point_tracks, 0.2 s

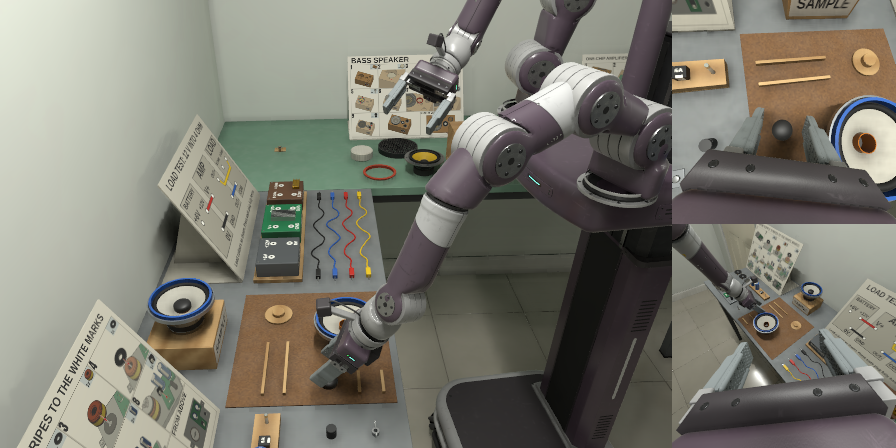R 152 -224 1123, -56 79 -23, -81 -48 35, 94. L -20 258 985, -54 60 59, 29 -52 80, 55. Base. Camera 788, -2 -85 -53
0: (438.2, 73.3, 1.151)
1: (431.9, 126.8, 1.104)
2: (385.1, 104.5, 1.143)
10: (361.8, 333.0, 0.914)
11: (330.2, 349.8, 1.015)
12: (317.7, 380.0, 0.955)
base: (0.000, 0.000, 0.000)

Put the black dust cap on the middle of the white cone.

0: (438.2, 73.4, 1.151)
1: (431.9, 126.8, 1.104)
2: (385.1, 104.5, 1.143)
10: (362.3, 333.1, 0.915)
11: (330.6, 350.0, 1.016)
12: (318.1, 380.1, 0.956)
